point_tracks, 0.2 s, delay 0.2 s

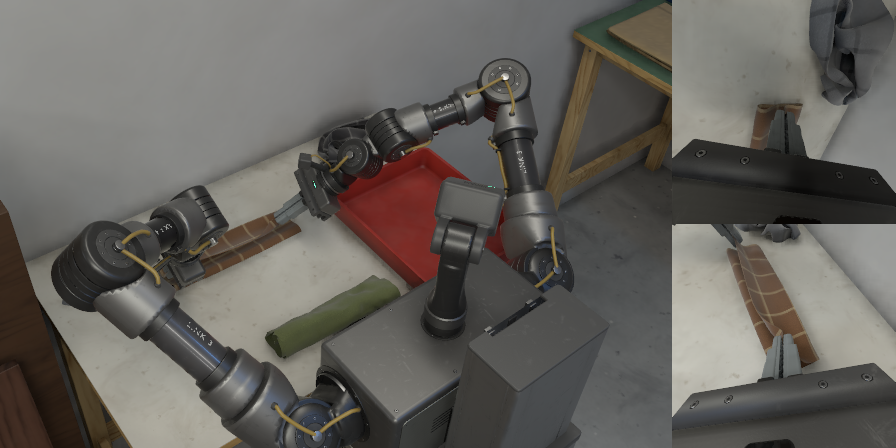R -111 -16 1701, -77 54 35, -35 -81 48, 2. L -318 89 1591, -33 34 88, -50 -85 14, 2. Base. Camera 1212, 3 -72 -69
0: (325.3, 183.1, 1.659)
1: (282.6, 219.8, 1.695)
2: (279.1, 211.1, 1.706)
10: (180.4, 250.0, 1.486)
11: (167.3, 264.6, 1.593)
12: (172.7, 274.4, 1.590)
base: (0.000, 0.000, 0.000)

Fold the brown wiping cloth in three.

0: (328.3, 189.1, 1.655)
1: (284.9, 224.4, 1.695)
2: (281.9, 216.3, 1.704)
10: (183.8, 258.7, 1.484)
11: (169.5, 270.0, 1.592)
12: (174.7, 279.7, 1.590)
